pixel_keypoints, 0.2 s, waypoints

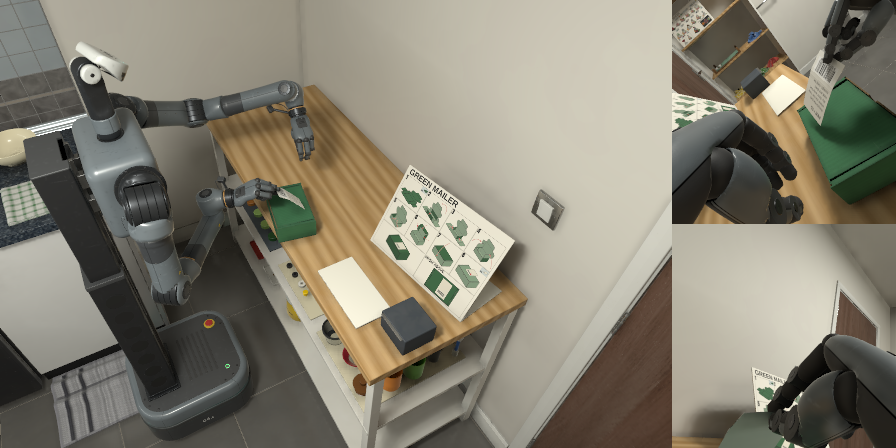R -201 -109 1631, 86 12 49, 50 -40 -77, 0, tips 17 40 123, 24 50 125, 6 45 64, -14 42 57. L -124 -251 1772, 4 77 64, -38 -58 72, 15, tips 17 -31 123, 25 -63 125, 6 -63 124, -13 -40 67. Base. Camera 2113, 0 -70 -71

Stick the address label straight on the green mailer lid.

R404443510438451508439447508t502504499i500496498m500499501r500499502 L462351500463391502468400498t500500500i500500500m500500500r500500500 B500500500
